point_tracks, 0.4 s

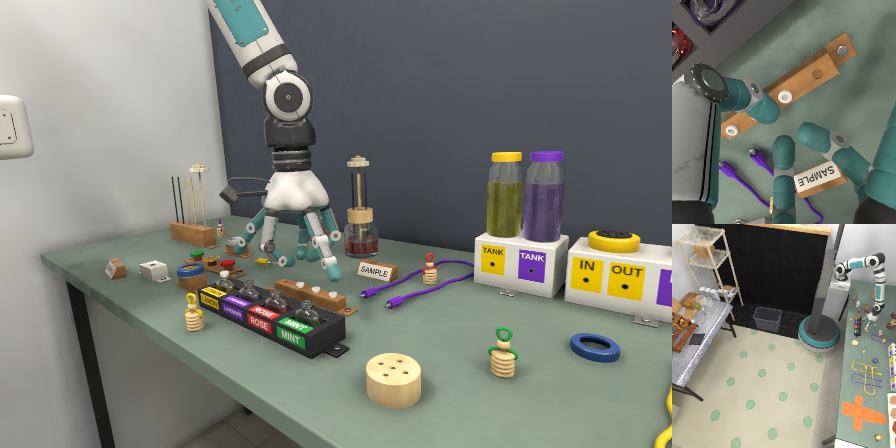R -59 63 616, 5 98 21, 67 -19 72, 21, tips 0 -19 132, 113 -36 129, 11 15 132, -11 15 132, -112 -36 130. Base. Camera 249, -5 -98 -21
0: (293.1, 187.9, 0.591)
1: (288.6, 265.2, 0.601)
2: (307.4, 258.6, 0.631)
3: (0.000, -0.019, 0.132)
4: (0.113, -0.036, 0.129)
5: (0.011, 0.015, 0.132)
6: (-0.011, 0.015, 0.132)
7: (-0.112, -0.036, 0.130)
base: (0.000, 0.000, 0.000)

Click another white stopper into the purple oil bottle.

0: (293.2, 197.8, 0.595)
1: (288.9, 274.6, 0.604)
2: (307.7, 267.4, 0.635)
4: (0.112, -0.036, 0.130)
7: (-0.114, -0.037, 0.128)
